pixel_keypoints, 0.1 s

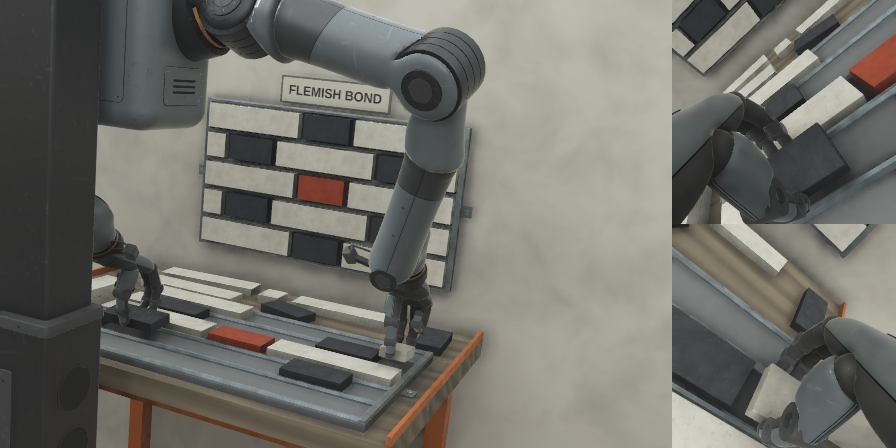R 106 209 1328, -14 99 10, 40 -3 92, 49, tips 16 12 124, 26 77 125, 6 77 125, -14 43 56. L -354 155 1371, -6 96 28, -41 23 -88, 48, tips 17 -14 123, 26 -79 125, 6 -79 125, -14 -43 56. Base. Camera 489, 10 -98 -19

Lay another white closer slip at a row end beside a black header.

R569585502554691507564682497t501520497i499491499m500490498r500500500 L301540502292643507311627497t502476496i499511498m500511497r500500500 B500500500
